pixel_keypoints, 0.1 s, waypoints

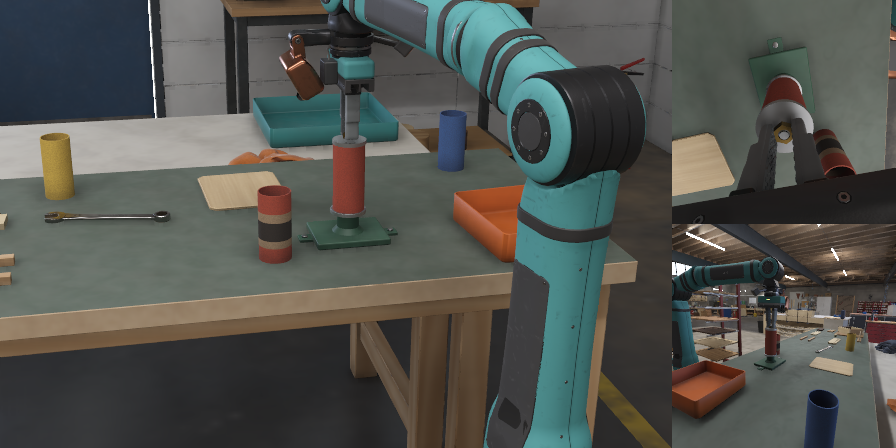R 21 -149 1608, -1 93 37, 25 36 -90, 16. Camera 1537, 1 -93 -37

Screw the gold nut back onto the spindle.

R513245500517355495508360506
